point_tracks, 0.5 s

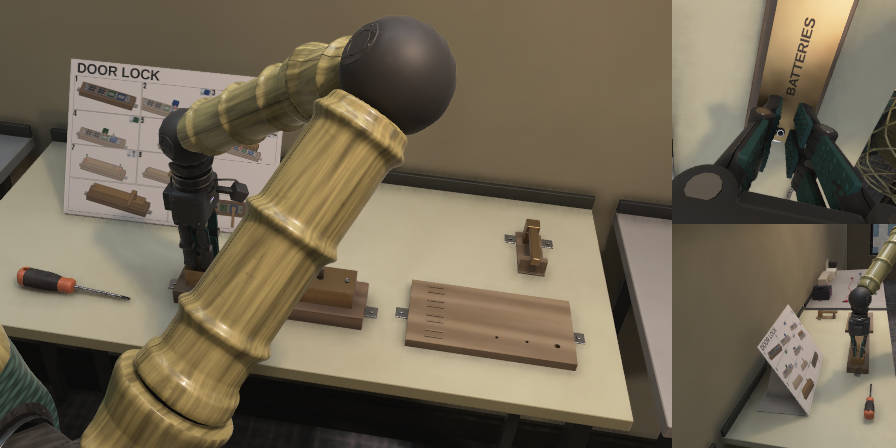R -229 49 1257, -2 78 62, -20 60 -77, 16. Base. Camera 910, 5 -79 -62
0: (194.0, 194.7, 1.183)
1: (204.1, 245.0, 1.271)
2: (197.1, 258.2, 1.243)
base: (0.000, 0.000, 0.000)

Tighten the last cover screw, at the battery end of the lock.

0: (193.1, 191.6, 1.190)
1: (192.7, 243.0, 1.275)
2: (206.5, 252.3, 1.257)
